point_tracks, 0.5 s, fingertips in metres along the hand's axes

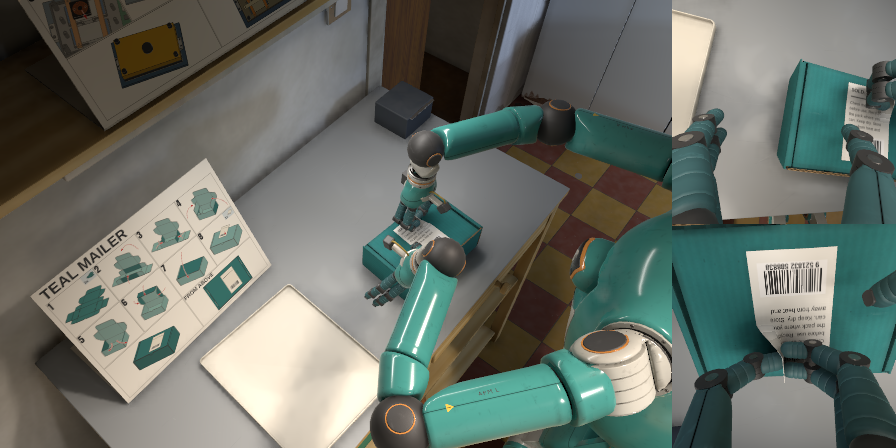R 178 -6 1362, 1 60 80, -72 56 -41, 0, tips 0 -7 130, 12 5 131, -12 5 131. L 124 102 1259, -27 18 94, 63 -71 32, 126, tips 0 74 146, 12 -73 147, -12 -73 147. Base. Camera 2008, -1 -60 -80
0: (418.7, 186.0, 1.266)
1: (416.1, 217.9, 1.366)
2: (410.3, 222.8, 1.358)
3 thumb: (0.000, -0.007, 0.130)
4 index: (0.012, 0.005, 0.131)
5 middle: (-0.012, 0.005, 0.131)
10: (416.8, 264.8, 1.146)
11: (414.2, 246.5, 1.283)
12: (372.7, 297.7, 1.236)
13 thumb: (0.000, 0.074, 0.146)
14 index: (0.012, -0.073, 0.147)
15 middle: (-0.012, -0.073, 0.147)
base: (0.000, 0.000, 0.000)

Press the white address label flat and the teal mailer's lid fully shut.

0: (418.4, 186.7, 1.267)
1: (416.1, 218.5, 1.367)
2: (410.2, 223.4, 1.358)
3 thumb: (0.000, 0.008, 0.118)
4 index: (0.012, -0.007, 0.123)
5 middle: (-0.012, -0.007, 0.123)
10: (416.7, 265.0, 1.147)
11: (414.1, 246.7, 1.283)
12: (372.7, 297.8, 1.237)
14 index: (0.012, -0.073, 0.146)
